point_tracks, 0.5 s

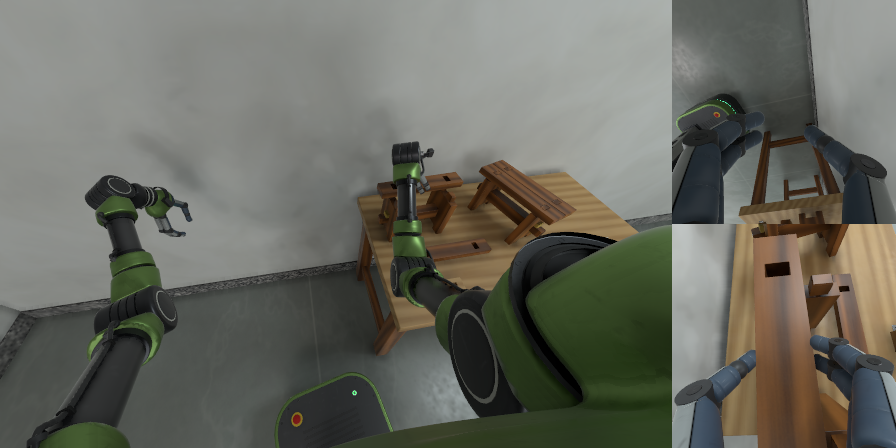R 314 -155 889, 56 43 70, 20 75 -63, 53, tips 0 -34 145, 12 35 146, -12 35 146. L -525 4 816, 15 61 78, 14 -80 59, 44, tips 0 31 146, 12 -29 147, -12 -31 147. Base. Camera 1577, 0 -63 -78
0: (407.7, 162.1, 0.805)
1: (414.8, 175.7, 0.912)
2: (423.0, 188.2, 0.866)
3: (0.000, -0.034, 0.145)
4: (0.012, 0.035, 0.146)
5: (-0.012, 0.035, 0.146)
10: (156.6, 200.6, 0.722)
11: (187.2, 217.1, 0.834)
12: (177.6, 231.9, 0.797)
13: (0.000, 0.031, 0.146)
14: (0.012, -0.029, 0.147)
15: (-0.012, -0.031, 0.147)
base: (0.000, 0.000, 0.000)

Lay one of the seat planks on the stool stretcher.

0: (406.6, 165.5, 0.815)
1: (414.5, 179.7, 0.918)
2: (421.0, 189.7, 0.881)
3: (0.000, -0.008, 0.138)
4: (0.012, 0.012, 0.141)
5: (-0.012, 0.011, 0.140)
10: (156.5, 200.7, 0.722)
11: (187.2, 217.1, 0.834)
12: (177.5, 231.9, 0.797)
15: (-0.012, -0.030, 0.147)
